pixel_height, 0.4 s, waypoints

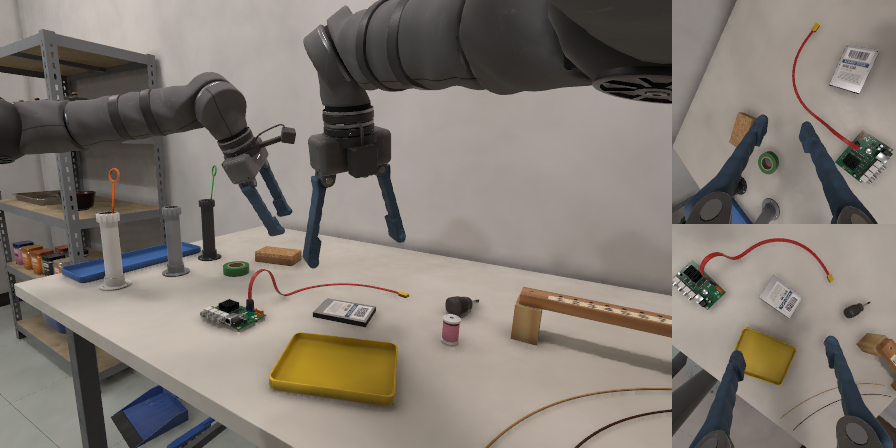R 31 135 506, 9 97 24, 91 -18 37, 124. L -115 143 728, 36 86 37, -12 43 -89, 51. Camera 300, 0 20 98, 100 -2 0

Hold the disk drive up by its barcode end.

R348263103521579519500 L309227122485439453486
